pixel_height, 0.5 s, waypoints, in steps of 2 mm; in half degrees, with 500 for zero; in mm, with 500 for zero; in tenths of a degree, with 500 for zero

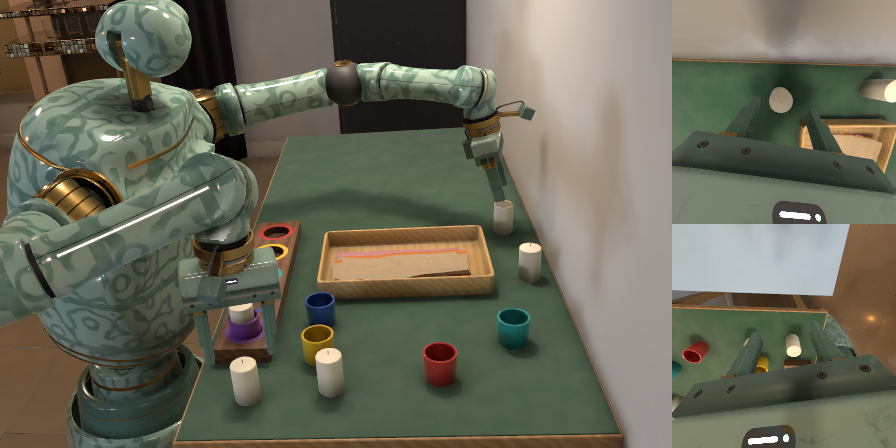R -157 500 701, -1 100 -1, -98 -1 -20, 64. L 281 568 1276, 25 97 -7, -26 0 -97, 64. Base. Camera 1467, -3 44 90, 100 8 0

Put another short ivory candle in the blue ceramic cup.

R239347483 L502188446500500500500 B500500500
